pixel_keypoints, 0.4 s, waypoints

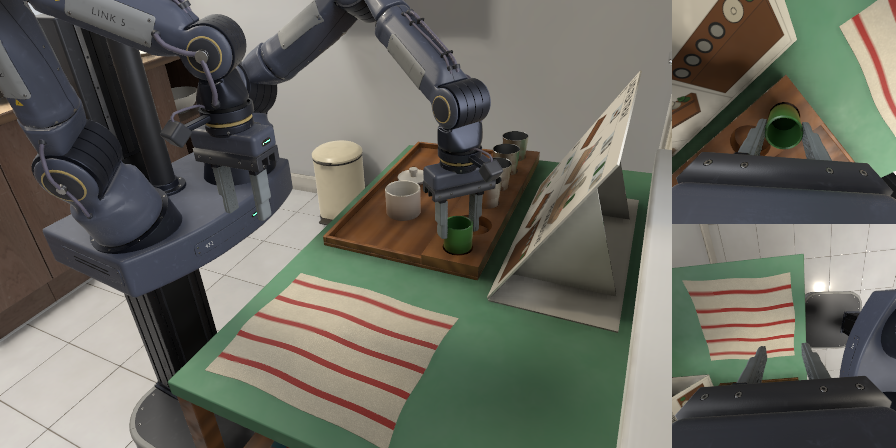R -128 -25 755, 9 85 51, -86 -18 47, 49. L 215 5 925, 10 85 51, -96 22 -18, 49. Base. Camera 571, -10 -85 -51

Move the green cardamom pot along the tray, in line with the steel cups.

R394354501 L621425511605521511635510509 B501500500
